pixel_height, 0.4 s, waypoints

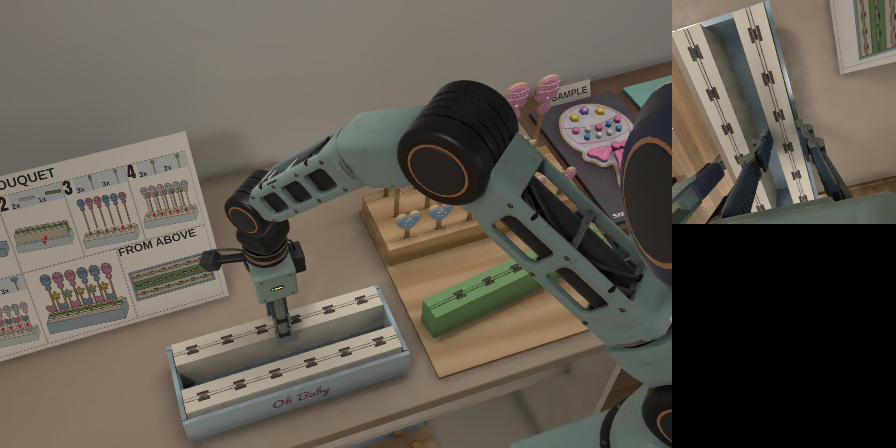R -126 1012 667, 0 100 1, -32 -1 95, 39. Base. Camera 1095, -3 76 65, 100 3 0

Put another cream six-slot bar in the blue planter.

R278320081500499500510 B500500500
